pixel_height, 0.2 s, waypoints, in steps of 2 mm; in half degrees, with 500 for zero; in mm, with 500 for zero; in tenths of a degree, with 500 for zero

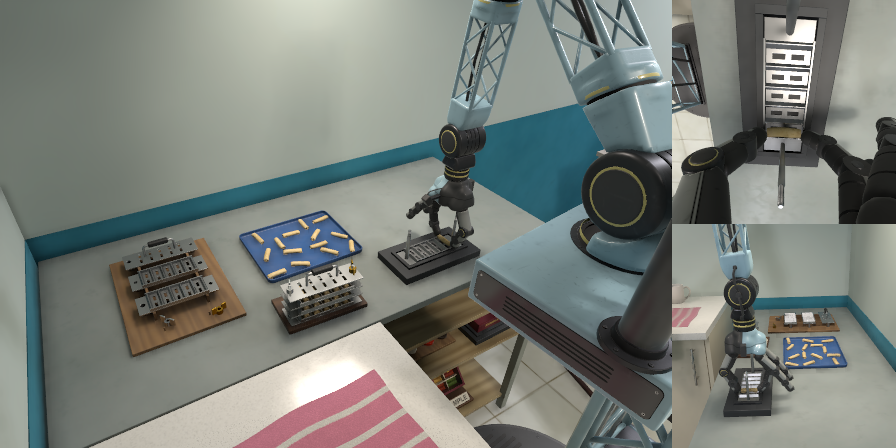R 305 713 1017, 0 100 -1, -50 1 86, 46, tips 0 -36 176, 30 119 162, 0 33 178, -30 119 162. Base. Camera 1590, 1 56 83, 100 -1 0

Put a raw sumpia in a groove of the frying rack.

R445234438500500500501t500499500m500501500 B500500500
